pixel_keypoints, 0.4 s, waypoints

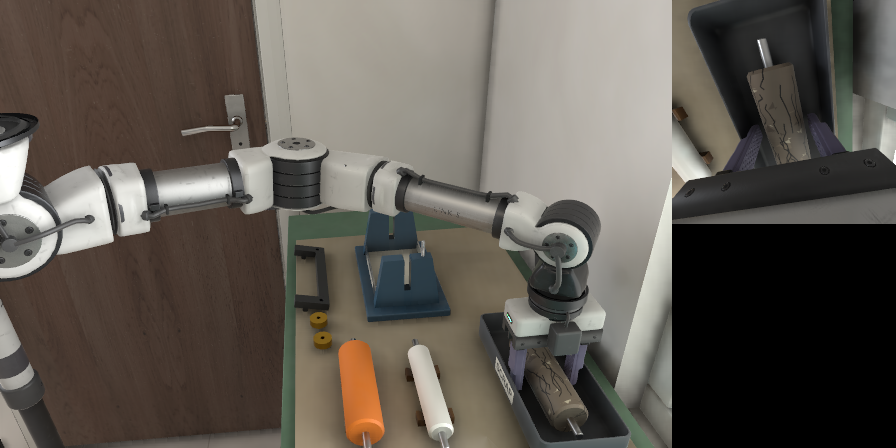R 283 207 728, 7 88 48, 100 -9 3, 64. Base. Camera 583, -5 -88 -48

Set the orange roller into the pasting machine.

R720580470 B500500500
